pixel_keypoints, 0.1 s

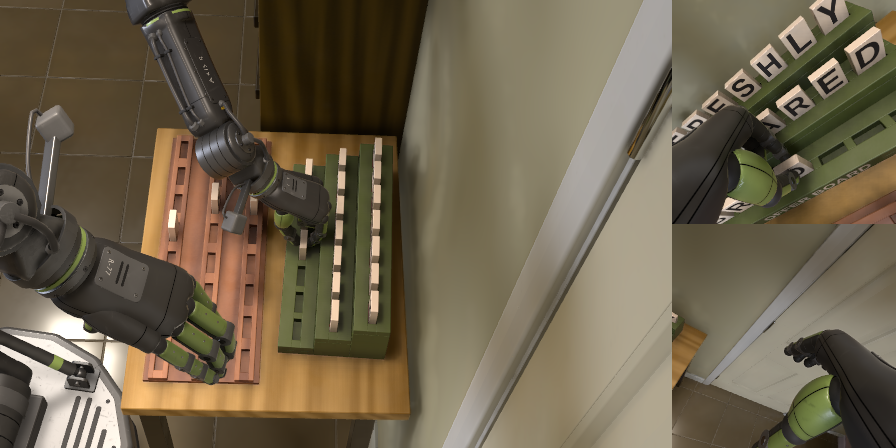R -159 96 819, -6 55 83, 99 14 -2, 96, tips 15 -12 123, 21 106 124, 4 106 125, -13 107 122, -28 104 102. L -49 23 1399, -1 55 84, -100 -4 1, 0, tips 16 -36 124, 16 -56 125, 6 -45 62, -10 -42 56, -22 -42 51. Base. Camera 1235, 6 -55 -83

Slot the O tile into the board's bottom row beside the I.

R307556500 L466454500t500500499i500499500m500501500r500501500l501501501 B500500500
